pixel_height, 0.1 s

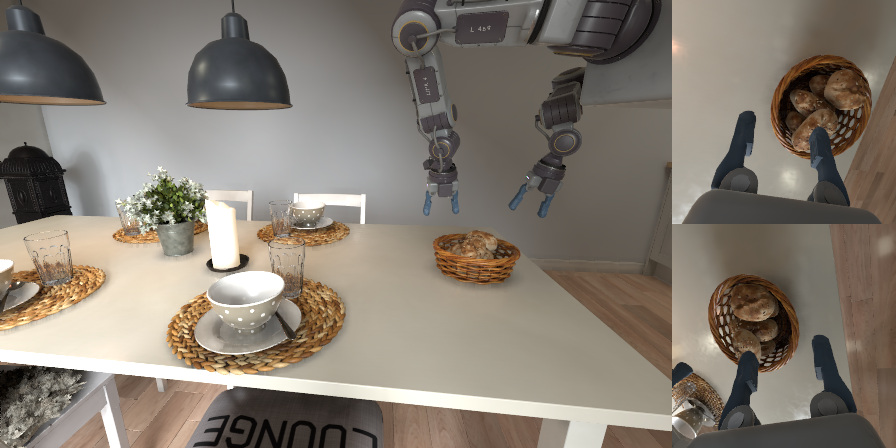R 500 191 811, -20 95 24, 96 24 -15, 60. L 280 197 835, 12 95 30, 99 -9 -13, 60. Base. Camera 379, 0 27 96, 100 1 0

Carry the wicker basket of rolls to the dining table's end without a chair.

R529204198500500499500 L441204193499500500500 B500500500
